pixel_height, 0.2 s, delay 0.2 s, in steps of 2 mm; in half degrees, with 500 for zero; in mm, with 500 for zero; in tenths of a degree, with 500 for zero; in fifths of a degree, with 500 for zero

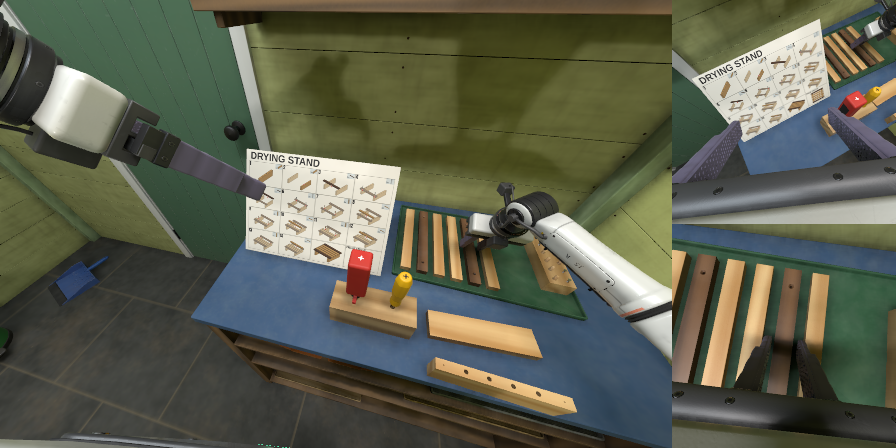R 413 524 437, 12 90 42, 96 0 -28, 37. L -162 173 277, 37 77 52, 82 0 -58, 128. Base. Head 5 45. Camera 1357, 0 71 71, 100 0 0

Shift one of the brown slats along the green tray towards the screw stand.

R470245412500500500500 L221171592 B500500500
